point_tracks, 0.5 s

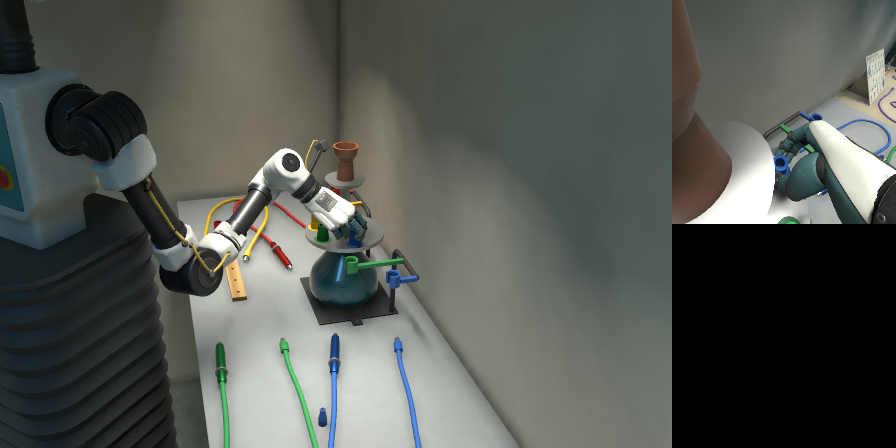R 42 16 1541, 38 59 72, 70 33 -64, 17, tips 16 30 124, 24 63 125, 6 63 125, -10 43 56, -22 42 51. Base. Camera 922, 1 -90 -44
0: (333.3, 198.0, 1.455)
1: (347.2, 227.3, 1.553)
2: (358.9, 232.7, 1.529)
3: (0.016, 0.030, 0.124)
4: (0.024, 0.063, 0.125)
5: (0.006, 0.063, 0.125)
6: (-0.010, 0.043, 0.056)
7: (-0.022, 0.042, 0.051)
base: (0.000, 0.000, 0.000)

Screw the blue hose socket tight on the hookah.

0: (336.1, 199.1, 1.449)
1: (345.7, 227.5, 1.552)
2: (360.5, 233.0, 1.528)
3: (0.016, 0.027, 0.124)
4: (0.024, 0.066, 0.125)
5: (0.006, 0.066, 0.125)
6: (-0.010, 0.042, 0.056)
